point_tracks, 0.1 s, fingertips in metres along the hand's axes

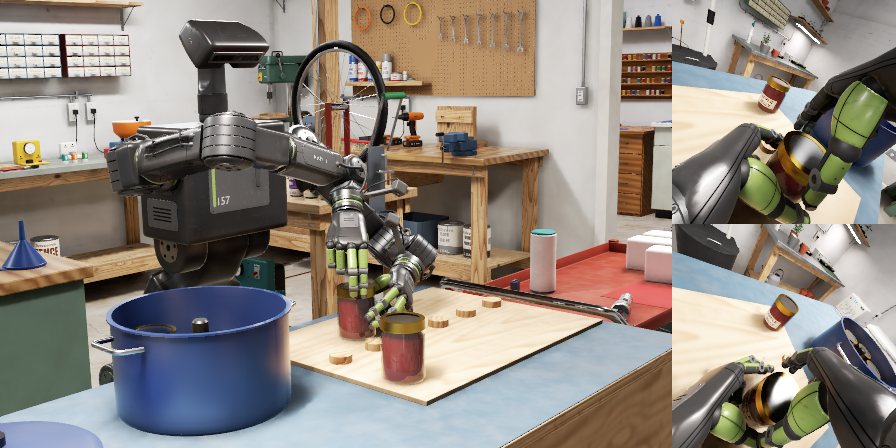R 40 113 1627, 2 99 17, 0 17 -99, 90, tips 15 -5 125, 24 100 126, 7 100 126, -10 40 66, -21 39 59. L 44 166 1634, -81 51 -28, -41 -15 90, 95, tips 15 8 124, 24 -102 126, 7 -102 125, -10 -41 65, -21 -39 59. Base. Camera 1383, -3 -98 -17
0: (355.1, 220.3, 1.607)
1: (355.9, 277.0, 1.682)
2: (357.1, 290.9, 1.573)
3 thumb: (0.015, -0.005, 0.125)
4 index: (0.024, 0.100, 0.126)
5 middle: (0.007, 0.100, 0.126)
6 ring: (-0.010, 0.040, 0.066)
7 little: (-0.021, 0.039, 0.059)
10: (408.9, 277.3, 1.668)
11: (345.7, 304.2, 1.686)
12: (372.3, 319.1, 1.582)
13 thumb: (0.015, 0.008, 0.124)
14 index: (0.024, -0.102, 0.126)
15 middle: (0.007, -0.102, 0.125)
16 ring: (-0.010, -0.041, 0.065)
17 little: (-0.021, -0.039, 0.059)
base: (0.000, 0.000, 0.000)

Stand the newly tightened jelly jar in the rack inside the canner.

0: (355.2, 220.3, 1.607)
1: (356.0, 277.0, 1.682)
2: (357.2, 291.0, 1.573)
3 thumb: (0.014, -0.006, 0.125)
4 index: (0.024, 0.100, 0.125)
10: (408.9, 277.4, 1.668)
11: (345.7, 304.2, 1.686)
12: (372.2, 319.1, 1.582)
14 index: (0.024, -0.101, 0.126)
15 middle: (0.006, -0.102, 0.125)
16 ring: (-0.010, -0.040, 0.066)
17 little: (-0.021, -0.039, 0.060)
